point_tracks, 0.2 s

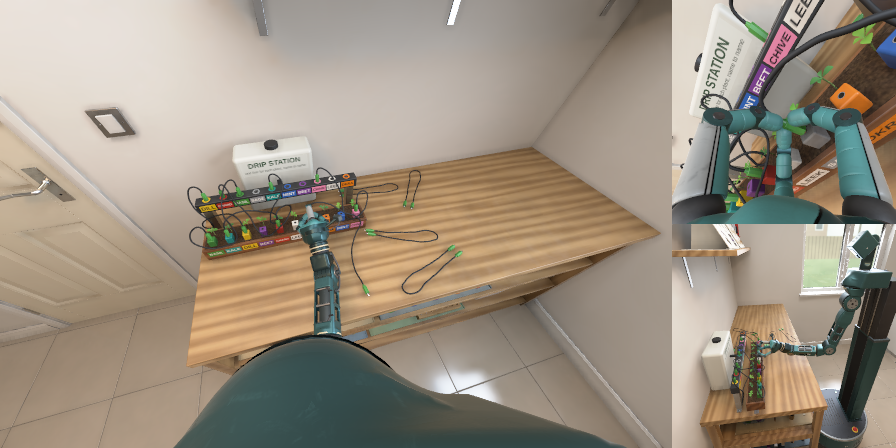R -96 -41 805, -26 -62 74, 10 75 66, 9, tips 0 -11 134, 12 7 140, -12 7 140. Base. Camera 709, 0 -64 -77
0: (314.7, 233.6, 0.717)
1: (307.6, 208.6, 0.796)
2: (309.0, 214.8, 0.815)
3: (0.000, -0.011, 0.134)
4: (0.012, 0.007, 0.140)
5: (-0.012, 0.007, 0.140)
base: (0.000, 0.000, 0.000)

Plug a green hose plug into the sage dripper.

0: (315.8, 237.5, 0.723)
1: (309.1, 214.2, 0.809)
2: (310.1, 218.5, 0.821)
3: (0.000, -0.001, 0.127)
4: (-0.010, -0.006, 0.120)
5: (0.009, -0.005, 0.121)
